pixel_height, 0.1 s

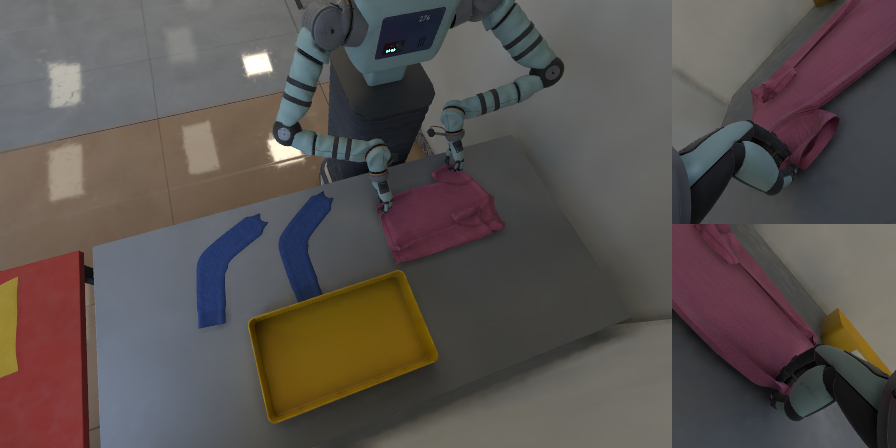R 207 987 498, 0 100 -1, 35 -1 -94, 10, tips 14 32 100, 17 52 103, 3 58 103. L 472 987 664, 0 100 -1, -50 1 86, 7, tips 14 -34 100, 18 -51 103, 4 -56 103. Base. Camera 998, 4 92 39, 100 -4 0

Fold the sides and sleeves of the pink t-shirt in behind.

R381203011500500500490t502516493i499487497m500492499 L448165011500500500493t501488496i499509497m500504499
